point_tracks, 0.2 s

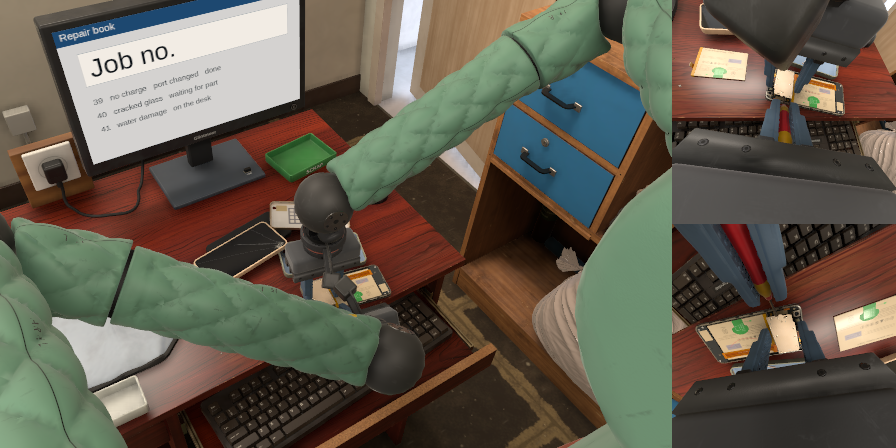R -24 116 1015, -4 70 71, -93 24 -28, 38. L 3 142 958, -32 -14 94, 93 -23 28, 13. Base. Camera 824, 4 -70 -71
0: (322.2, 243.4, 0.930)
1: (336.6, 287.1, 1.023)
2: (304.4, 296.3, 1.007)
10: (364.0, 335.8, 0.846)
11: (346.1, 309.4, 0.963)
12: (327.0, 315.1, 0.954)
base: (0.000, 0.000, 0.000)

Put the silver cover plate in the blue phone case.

0: (322.2, 243.3, 0.930)
1: (335.5, 287.3, 1.023)
2: (305.6, 295.9, 1.007)
10: (364.1, 336.0, 0.846)
11: (342.5, 310.6, 0.961)
12: (330.8, 314.1, 0.955)
